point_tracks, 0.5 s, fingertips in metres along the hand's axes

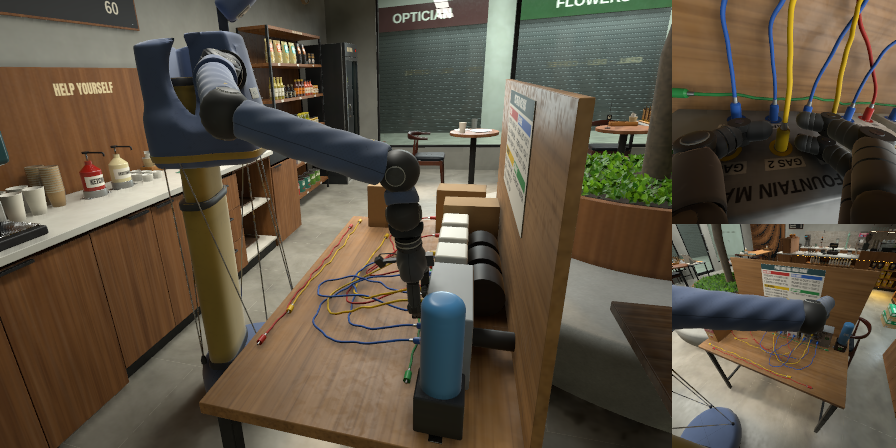R 207 198 1011, 23 84 50, 22 -54 81, 26, tips 0 -25 158, 15 23 160, -15 24 160. Base. Camera 637, -5 -94 -34
0: (411.8, 264.9, 0.951)
1: (417.9, 309.6, 0.992)
2: (418.8, 296.5, 1.030)
3 thumb: (0.000, -0.025, 0.158)
4 index: (0.015, 0.023, 0.160)
5 middle: (-0.015, 0.024, 0.160)
base: (0.000, 0.000, 0.000)

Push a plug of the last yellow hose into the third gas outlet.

0: (400.2, 251.9, 0.940)
1: (407.3, 294.7, 0.990)
2: (408.0, 287.7, 1.010)
3 thumb: (0.000, -0.016, 0.155)
4 index: (0.015, 0.015, 0.156)
5 middle: (-0.015, 0.015, 0.156)
